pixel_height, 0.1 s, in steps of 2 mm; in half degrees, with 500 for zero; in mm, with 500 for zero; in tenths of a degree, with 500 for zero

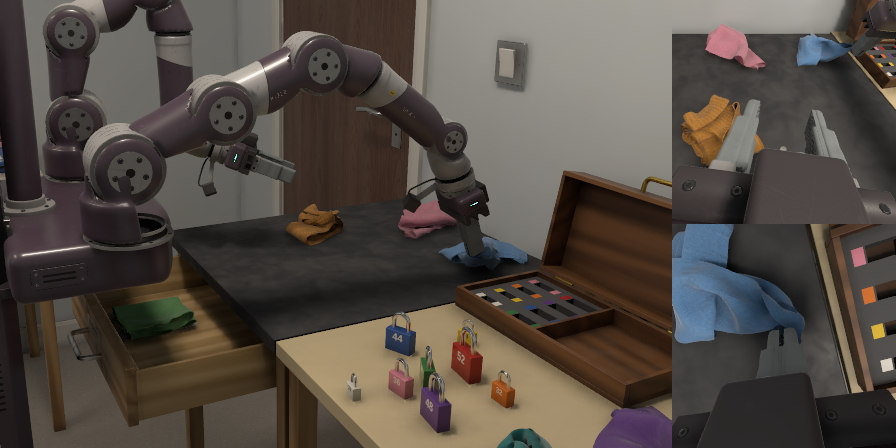R 262 471 1322, 33 93 16, 37 2 -93, 3. L -89 380 1482, 92 37 9, 10 0 -100, 46. Base. Camera 1363, 1 31 95, 100 -2 0

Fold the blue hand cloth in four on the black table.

R471229461507509499503 L286171492
